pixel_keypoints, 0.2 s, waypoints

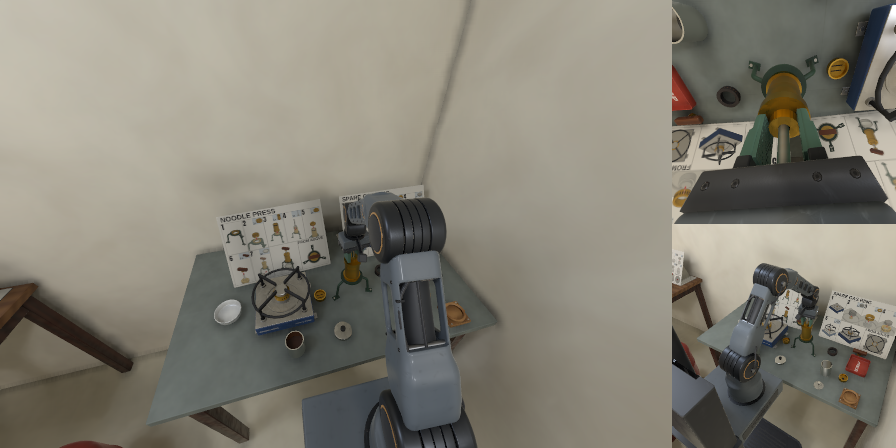R 61 113 804, 0 78 63, -94 22 -28, 33. Base. Camera 803, 0 -77 -64

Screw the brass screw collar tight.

R518507500524541504507549496 B500500500
